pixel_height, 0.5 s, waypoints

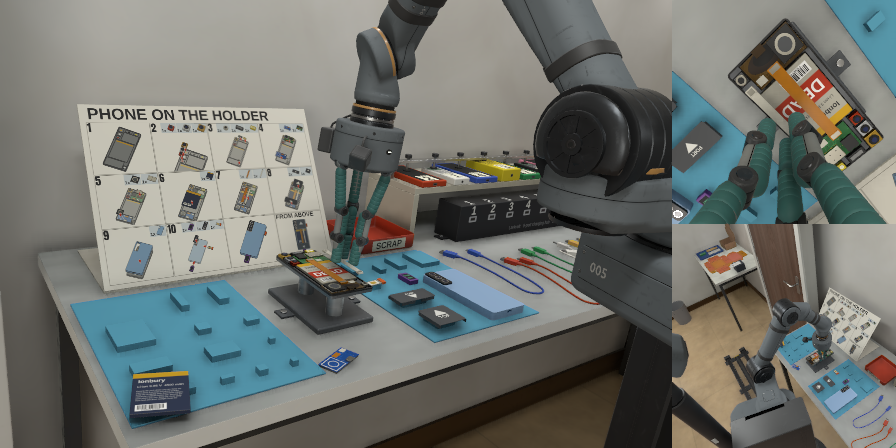R 44 305 826, -9 99 -5, -82 -10 -56, 15. Base. Camera 390, 3 30 95, 100 -10 0

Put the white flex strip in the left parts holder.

R299268080503500497493 B500500500
